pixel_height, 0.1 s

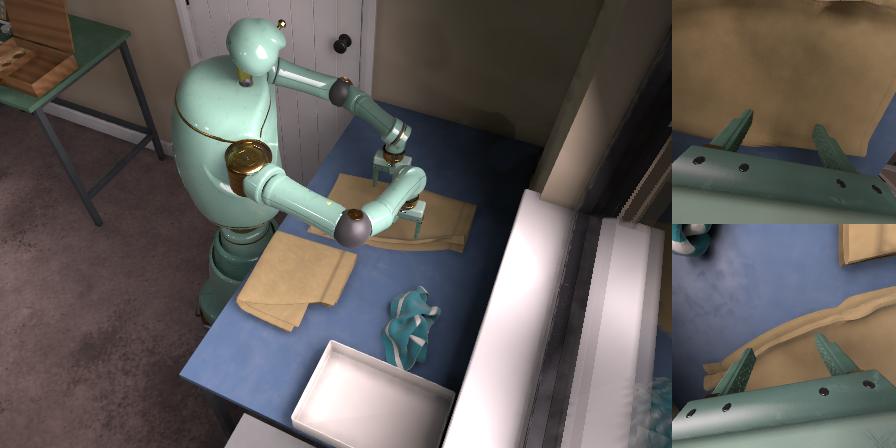R 197 1251 1003, -1 100 -4, -95 0 31, 83. L 171 1253 1188, -3 100 -9, -94 0 35, 83. Base. Camera 1338, 0 77 63, 100 0 0

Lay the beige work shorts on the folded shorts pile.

R391224081502504500500 L391182080504502498500
